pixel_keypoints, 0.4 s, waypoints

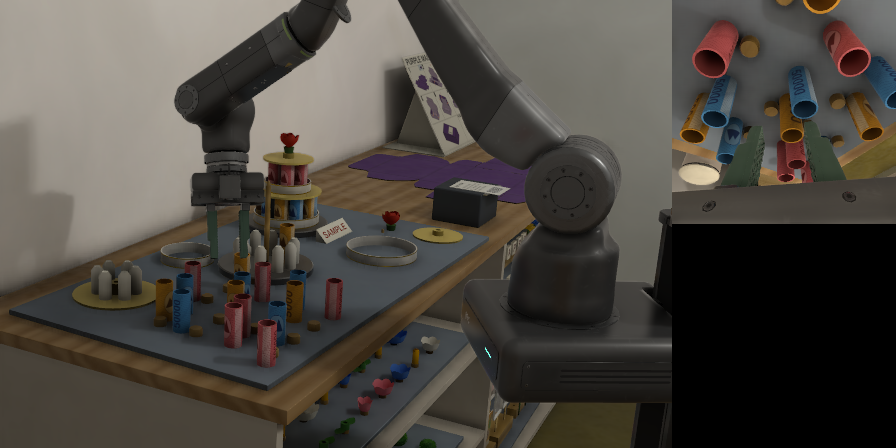R -167 42 1563, 4 100 -9, 98 -2 21, 35. Base. Camera 595, 5 -96 -28

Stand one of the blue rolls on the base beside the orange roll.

R344448461330566451367563454 B501500500
